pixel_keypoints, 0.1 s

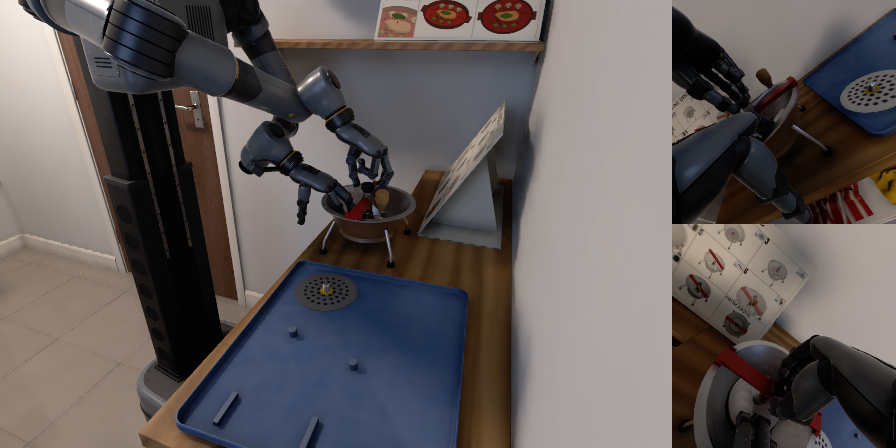R 70 -92 875, -1 89 45, 93 17 -31, 33, tips 18 22 123, 26 71 124, 6 73 124, -13 41 61. L -27 -12 927, 17 90 40, -94 4 33, 96, tips 17 13 122, 29 -106 123, 6 -108 124, -18 -107 121. Base. Camera 467, -1 -89 -45

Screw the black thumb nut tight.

R533357498517438488544437511t499499500i500502501m500500500r500499505 L480422503465495504511494506t500500500i500500500m500505502 B500500500
